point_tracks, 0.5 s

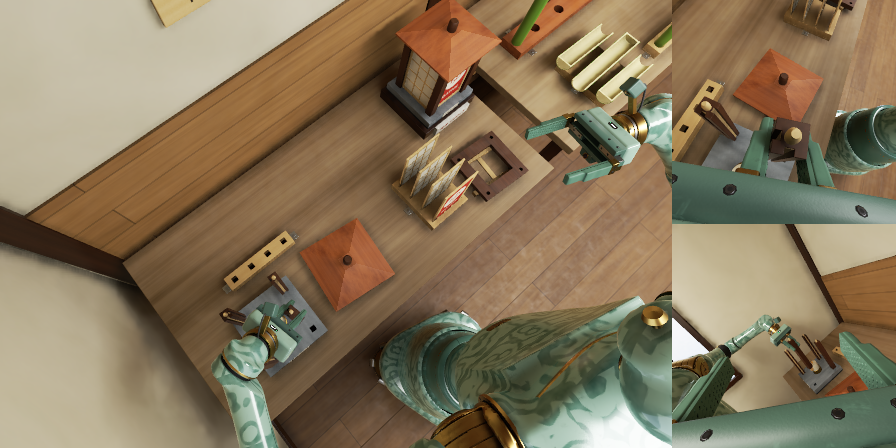R 380 -124 717, -95 30 -3, -26 -76 60, 110. L -91 194 910, 41 -29 86, 79 59 -17, 24. Base. Camera 1215, 1 -29 -96
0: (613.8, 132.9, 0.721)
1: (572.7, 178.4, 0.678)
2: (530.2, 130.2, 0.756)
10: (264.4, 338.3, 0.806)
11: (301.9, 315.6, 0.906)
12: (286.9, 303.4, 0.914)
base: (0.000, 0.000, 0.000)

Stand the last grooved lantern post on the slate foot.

0: (613.8, 132.8, 0.721)
1: (572.7, 178.4, 0.678)
2: (530.2, 130.2, 0.757)
10: (277.8, 342.8, 0.851)
11: (313.0, 324.0, 0.949)
12: (307.8, 317.2, 0.954)
